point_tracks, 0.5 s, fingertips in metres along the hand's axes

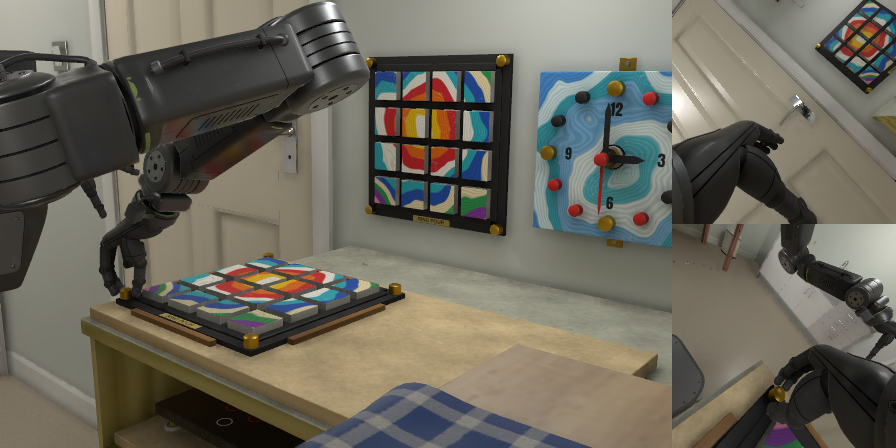R -301 91 1027, 1 98 21, -88 -9 46, 21, tips 12 22 104, 20 55 106, 6 56 105, -9 36 47, -18 35 43. L -402 -59 1322, 48 58 66, -47 80 -36, 81, tips 13 10 103, 18 -89 104, 3 -90 105, -11 -90 102, -24 -88 86. Base. Camera 344, -1 -98 -21
0: (118.7, 204.5, 1.002)
1: (135.8, 288.7, 1.018)
2: (114.2, 284.9, 1.037)
3 thumb: (0.012, 0.022, 0.104)
4 index: (0.020, 0.055, 0.106)
5 middle: (0.006, 0.056, 0.105)
6 ring: (-0.009, 0.036, 0.047)
7 little: (-0.018, 0.035, 0.043)
10: (69.7, 148.5, 1.243)
11: (100.8, 212.5, 1.304)
12: (132.6, 169.6, 1.340)
13 thumb: (0.013, 0.010, 0.103)
14 index: (0.018, -0.089, 0.104)
15 middle: (0.003, -0.090, 0.105)
16 ring: (-0.011, -0.090, 0.102)
17 little: (-0.024, -0.088, 0.086)
base: (0.000, 0.000, 0.000)

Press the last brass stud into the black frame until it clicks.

0: (115.1, 192.5, 1.001)
1: (127.2, 277.1, 1.021)
2: (105.6, 271.4, 1.039)
3 thumb: (0.013, 0.022, 0.104)
4 index: (0.020, 0.057, 0.106)
5 middle: (0.006, 0.057, 0.105)
6 ring: (-0.009, 0.035, 0.052)
7 little: (-0.018, 0.033, 0.048)
10: (69.8, 148.5, 1.243)
11: (100.8, 212.5, 1.304)
12: (132.7, 169.6, 1.340)
